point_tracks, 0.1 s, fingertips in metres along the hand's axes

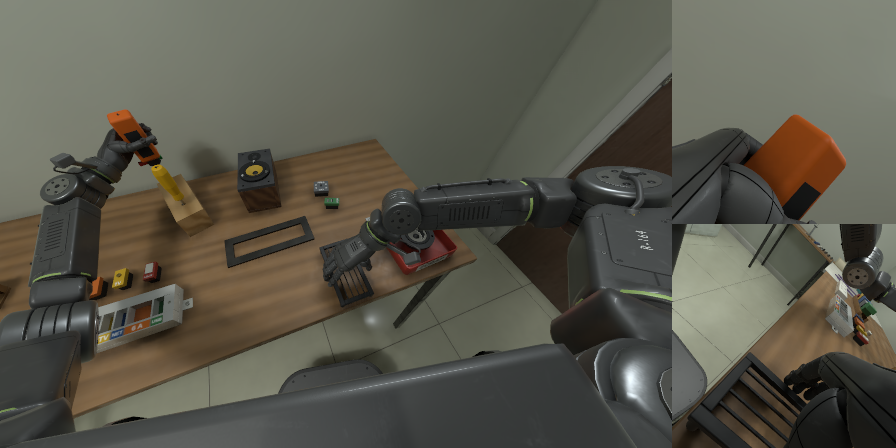R 32 119 527, 0 61 80, -94 28 -21, 81, tips 12 -10 103, 18 89 104, 4 90 105, -10 90 102, -23 86 87. L -445 -220 536, 85 -45 27, 52 79 -32, 25, tips 24 -3 104, 17 -44 99, 4 -38 92, -9 -36 91, -22 -44 90. Base. Camera 525, -1 -61 -79
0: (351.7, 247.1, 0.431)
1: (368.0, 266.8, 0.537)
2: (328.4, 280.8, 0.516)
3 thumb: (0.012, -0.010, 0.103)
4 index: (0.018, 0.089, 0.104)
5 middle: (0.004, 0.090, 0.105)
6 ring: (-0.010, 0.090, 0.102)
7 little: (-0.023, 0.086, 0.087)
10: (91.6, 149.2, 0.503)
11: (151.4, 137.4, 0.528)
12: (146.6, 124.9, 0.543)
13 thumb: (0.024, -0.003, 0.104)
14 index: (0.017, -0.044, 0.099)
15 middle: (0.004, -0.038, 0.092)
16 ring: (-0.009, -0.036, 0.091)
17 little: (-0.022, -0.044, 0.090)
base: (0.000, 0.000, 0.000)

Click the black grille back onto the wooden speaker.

0: (349.1, 245.3, 0.434)
1: (366.0, 265.4, 0.540)
2: (326.8, 279.3, 0.519)
5 middle: (0.004, 0.089, 0.105)
7 little: (-0.024, 0.088, 0.086)
10: (92.8, 150.6, 0.511)
11: (150.6, 136.3, 0.537)
12: (147.4, 128.1, 0.547)
13 thumb: (0.013, -0.010, 0.105)
14 index: (0.017, -0.029, 0.091)
15 middle: (0.006, -0.029, 0.082)
16 ring: (-0.008, -0.026, 0.081)
17 little: (-0.017, -0.034, 0.085)
